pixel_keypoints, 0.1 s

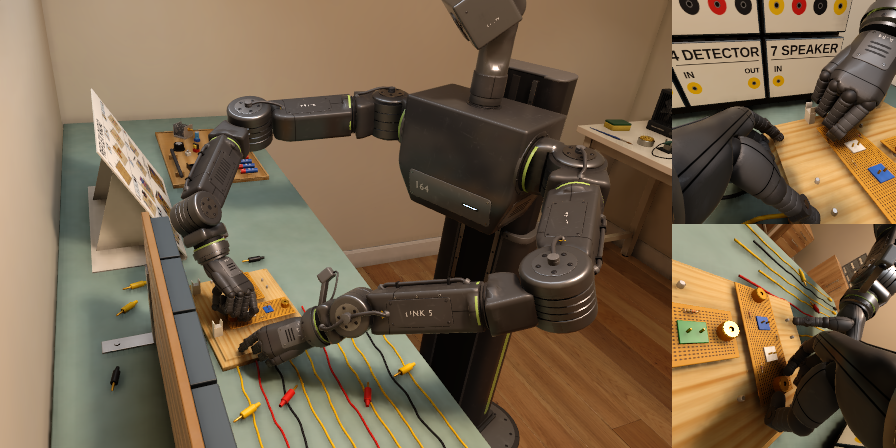R -190 174 1013, -19 95 26, 90 27 -35, 12, tips 14 22 91, 14 57 92, 5 36 62, -8 34 55, -18 33 50. L -123 205 964, -37 37 85, 88 -16 46, 57, tips 13 11 103, 13 -81 106, 5 -36 62, -9 -33 56, -18 -33 51. Base. Camera 679, 8 -87 -48

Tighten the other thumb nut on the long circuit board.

R405549500389637499402643501t499500500i500499500m500500499r500501500l500500500 L449654502448668501410685504t501499500i498505501m500500501r500500500l500500500 B500500500
